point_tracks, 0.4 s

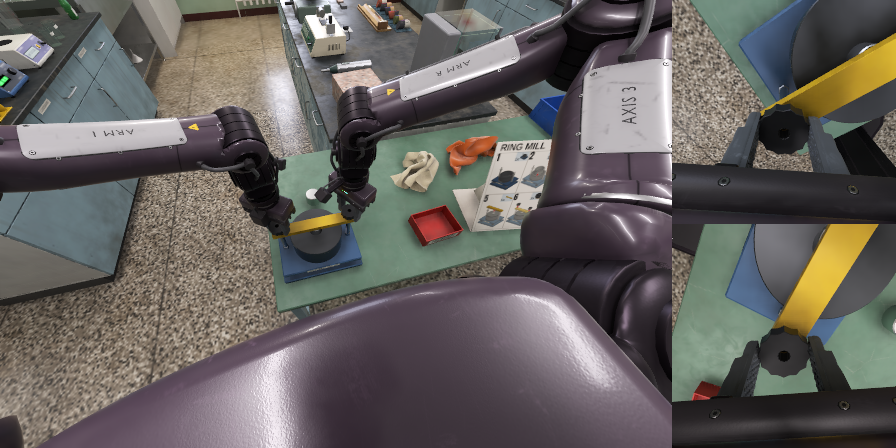R 37 -35 610, 0 51 86, -74 -58 35, 44. L -153 8 587, 0 51 86, 93 33 -19, 42. Base. Head -20 59. Camera 696, 0 -51 -86
0: (351.3, 180.7, 0.507)
1: (357.5, 217.1, 0.599)
2: (339.7, 203.8, 0.621)
10: (264.1, 198.1, 0.484)
11: (286.9, 229.8, 0.581)
12: (266.3, 222.1, 0.593)
base: (0.000, 0.000, 0.000)
head: (-0.357, 1.027)

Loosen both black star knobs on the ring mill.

0: (351.4, 181.1, 0.508)
1: (362.8, 215.1, 0.604)
2: (334.7, 206.5, 0.618)
10: (264.1, 197.9, 0.484)
11: (291.9, 225.9, 0.586)
12: (261.3, 225.7, 0.587)
